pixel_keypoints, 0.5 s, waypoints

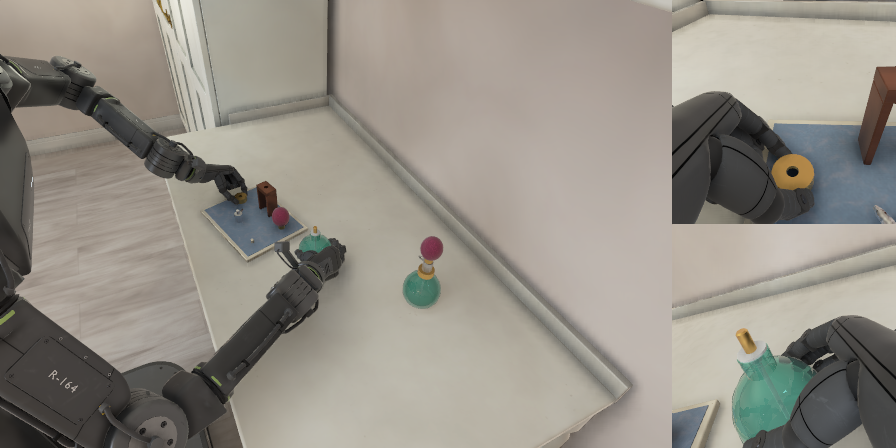R -44 52 904, -33 -20 92, 93 -25 28, 65, tips 13 2 105, 18 77 106, 3 81 105, -10 77 103, -23 77 91. L -243 -70 1063, 51 78 37, -42 60 -68, 15, tips 13 -20 104, 13 -57 105, 5 -37 54, -8 -33 49, -18 -33 44. Base. Camera 1446, 2 -74 -67

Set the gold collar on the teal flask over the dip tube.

R496559501463541503494529499t501544490i497474498m500486499r502492500l500500500 L373373422400443425406436417t501494499i501506499m500499500r500498500l500499500 B500500500
